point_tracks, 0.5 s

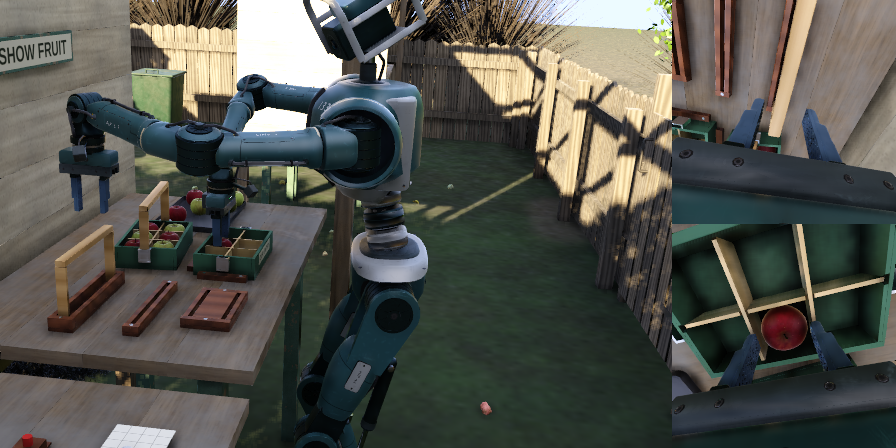R -292 33 1875, -4 95 31, -13 30 -95, 60. L -520 -38 1567, -5 95 30, -99 -9 10, 46. Base. Camera 685, 5 -95 -31
0: (220.0, 190.5, 1.839)
1: (224.5, 231.1, 1.913)
2: (215.9, 241.0, 1.838)
10: (87.6, 149.6, 1.531)
11: (75.5, 203.7, 1.570)
12: (105.3, 206.3, 1.564)
base: (0.000, 0.000, 0.000)

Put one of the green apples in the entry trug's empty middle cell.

0: (218.8, 175.8, 1.849)
1: (224.4, 216.1, 1.930)
2: (213.6, 226.7, 1.843)
10: (87.6, 149.4, 1.530)
11: (75.5, 203.6, 1.570)
12: (105.2, 206.2, 1.563)
